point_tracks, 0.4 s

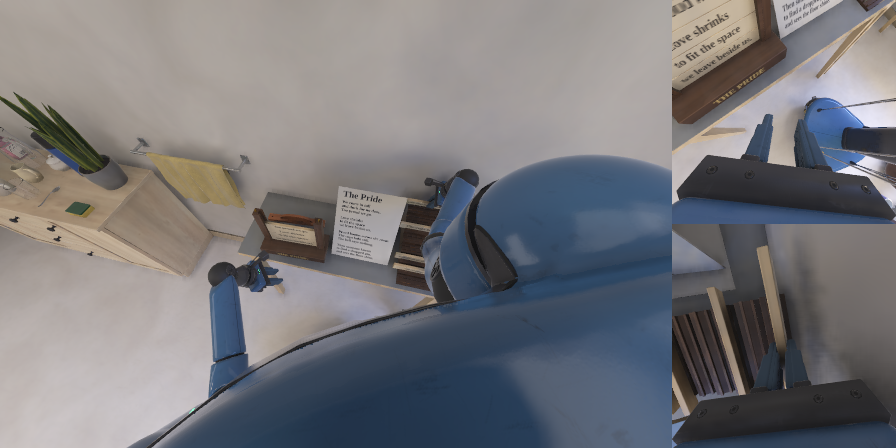R 412 -88 975, -13 27 95, 22 -93 30, 11. L -223 196 836, 46 22 86, 50 73 -46, 32. Base. Camera 963, 0 -53 -85
0: (446.6, 191.6, 0.860)
1: (429.5, 206.1, 0.970)
2: (430.1, 199.6, 0.979)
10: (250.0, 274.9, 0.732)
11: (277.9, 281.5, 0.824)
12: (272.6, 269.8, 0.848)
base: (0.000, 0.000, 0.000)

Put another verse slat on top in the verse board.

0: (432.0, 180.4, 0.814)
1: (415.9, 195.6, 0.925)
2: (416.4, 191.2, 0.931)
10: (249.8, 274.9, 0.733)
11: (277.8, 281.6, 0.824)
12: (272.4, 269.9, 0.848)
